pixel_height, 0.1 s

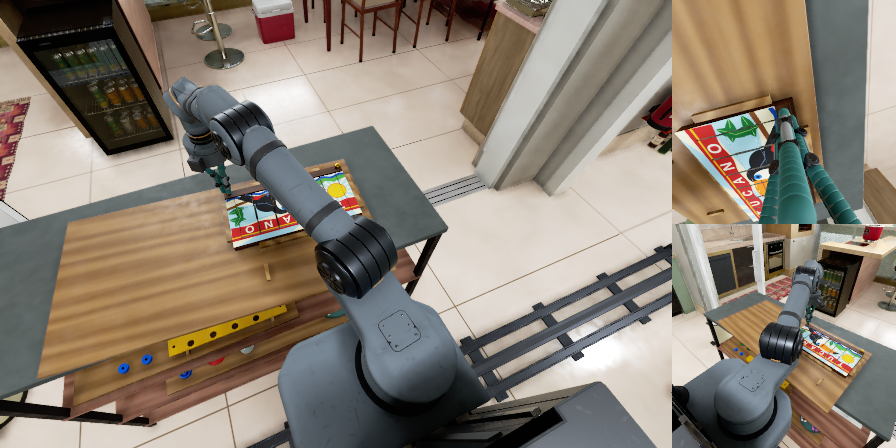R -327 704 614, -1 100 2, -73 -2 68, 2. Base. Camera 768, 0 82 57, 100 0 0

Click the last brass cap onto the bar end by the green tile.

R227191048499500499498 B500500500
